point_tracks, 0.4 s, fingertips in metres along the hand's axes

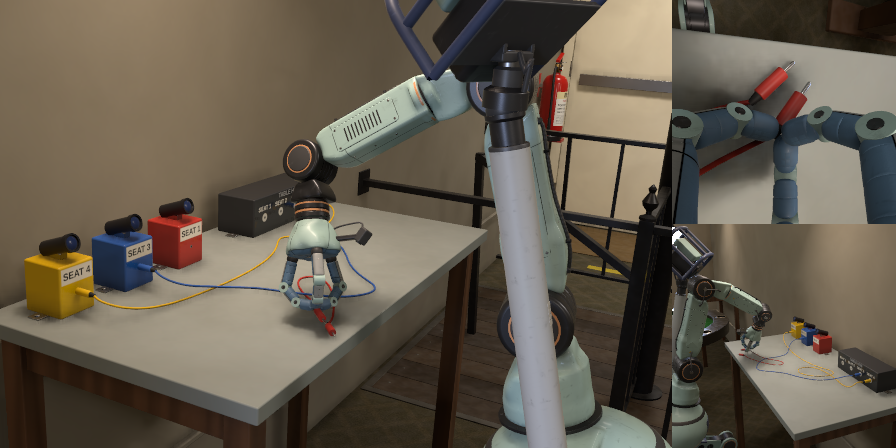R -34 141 1259, 4 97 -23, -77 -12 -63, 4, tips 0 -13 132, 6 3 130, -7 6 132. Base. Camera 1336, 5 -96 -27
0: (311.9, 237.7, 1.287)
1: (319.8, 309.5, 1.266)
2: (308.4, 308.7, 1.251)
3 thumb: (0.000, -0.013, 0.132)
4 index: (0.006, 0.003, 0.130)
5 middle: (-0.007, 0.006, 0.132)
base: (0.000, 0.000, 0.000)

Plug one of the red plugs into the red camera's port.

0: (312.5, 231.3, 1.287)
1: (318.1, 303.0, 1.266)
2: (308.4, 302.2, 1.253)
3 thumb: (0.000, -0.011, 0.130)
4 index: (0.005, 0.003, 0.129)
5 middle: (-0.005, 0.003, 0.130)
